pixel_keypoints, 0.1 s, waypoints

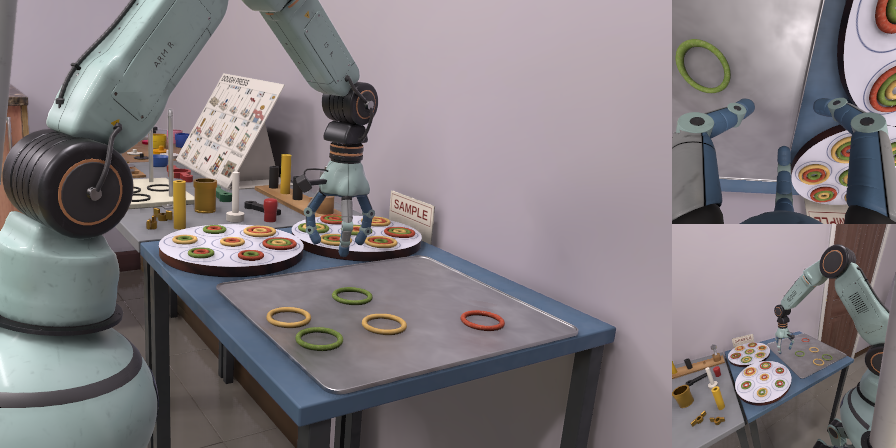R 8 31 1228, -7 96 27, -14 -28 95, 76, tips 0 -46 147, 40 23 147, -40 23 146. Base. Camera 419, 5 -96 -26

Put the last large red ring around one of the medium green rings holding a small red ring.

R531436468531549465521522472t500500500i500500500m499500500 B500500500
